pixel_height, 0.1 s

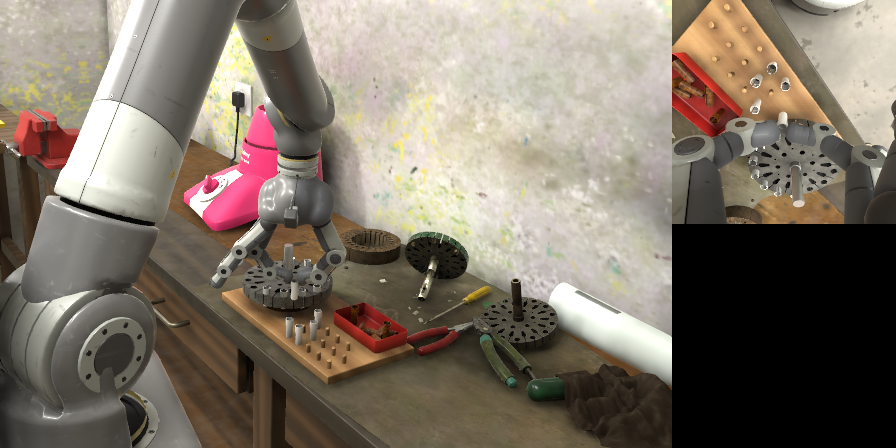R -42 515 1109, 0 100 0, -100 0 9, 5, tips 0 -16 158, 30 114 165, 0 12 160, -30 111 168. Camera 611, 2 35 94, 100 -5 0

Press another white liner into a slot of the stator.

R272264107500488500495t500506497i500492505m500492496r500499501
